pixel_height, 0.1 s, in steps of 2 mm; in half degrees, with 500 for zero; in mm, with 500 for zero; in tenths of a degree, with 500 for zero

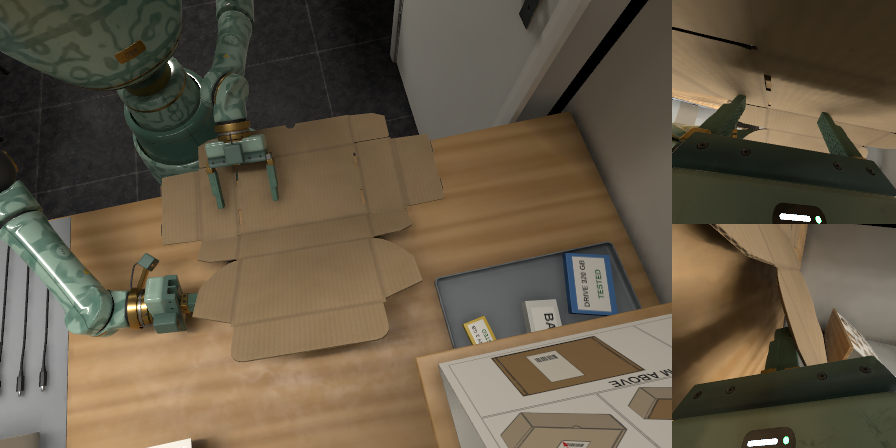R -236 711 113, 97 21 12, 15 -91 38, 0. L -226 760 326, 10 61 -79, 99 0 13, 101. Base. Camera 1578, -6 94 33, 100 6 0

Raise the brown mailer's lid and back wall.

R225299433500500500500 L248198405502500500500 B500500500
